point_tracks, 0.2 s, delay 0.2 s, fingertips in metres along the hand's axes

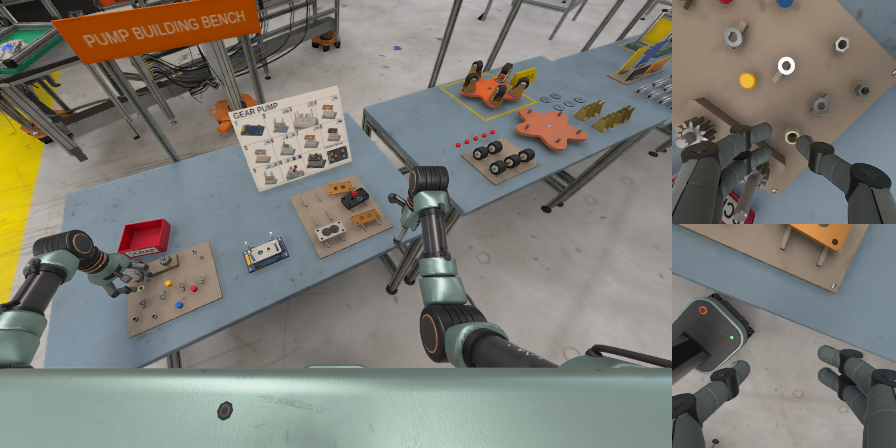R 209 32 766, 0 55 83, 63 -65 43, 63, tips 0 -40 145, 12 39 147, -12 40 146. L -597 178 755, 2 53 85, -46 76 -46, 21, tips 0 20 145, 12 -19 147, -12 -19 146. Base. Head 0 56. Camera 777, 0 -55 -83
0: (413.7, 210.0, 0.666)
1: (396.3, 242.6, 0.748)
2: (410.1, 224.5, 0.784)
3 thumb: (0.000, -0.040, 0.145)
4 index: (0.012, 0.039, 0.147)
5 middle: (-0.012, 0.040, 0.146)
10: (105.1, 266.7, 0.653)
11: (131.1, 287.9, 0.746)
12: (142.4, 276.1, 0.765)
13 thumb: (0.000, 0.020, 0.145)
14 index: (0.012, -0.019, 0.147)
15 middle: (-0.012, -0.019, 0.146)
base: (0.000, 0.000, 0.000)
head: (-0.001, 0.981)

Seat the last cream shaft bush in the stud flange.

0: (413.8, 210.0, 0.666)
1: (396.4, 242.6, 0.748)
2: (410.2, 224.5, 0.784)
3 thumb: (0.000, -0.041, 0.145)
4 index: (0.012, 0.040, 0.147)
5 middle: (-0.012, 0.040, 0.147)
10: (103.0, 270.5, 0.661)
11: (128.4, 290.9, 0.754)
12: (140.2, 279.4, 0.772)
head: (0.002, 0.981)
